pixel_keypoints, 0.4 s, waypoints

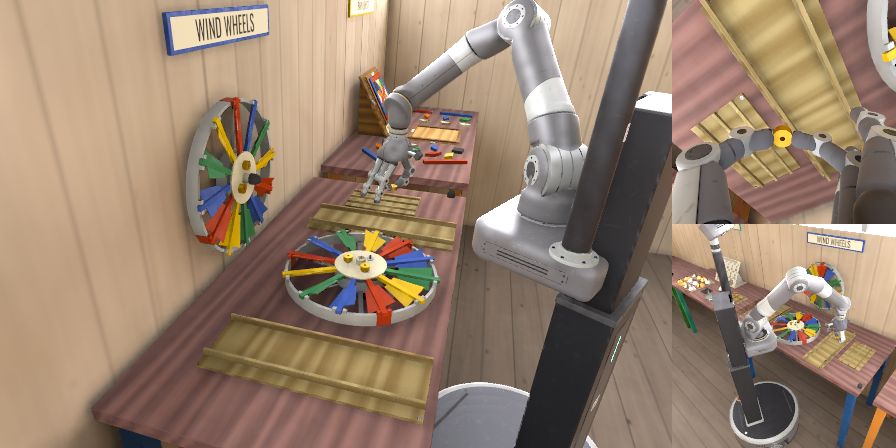R 188 -118 1555, -3 89 46, -80 25 -55, 20, tips 0 -24 157, 30 95 176, 0 19 160, -30 102 174. Base. Camera 1520, 2 -89 -46

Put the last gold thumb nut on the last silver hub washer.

R553412427551465428548469428t500505498i500500500m500491496r500506496 B500500500
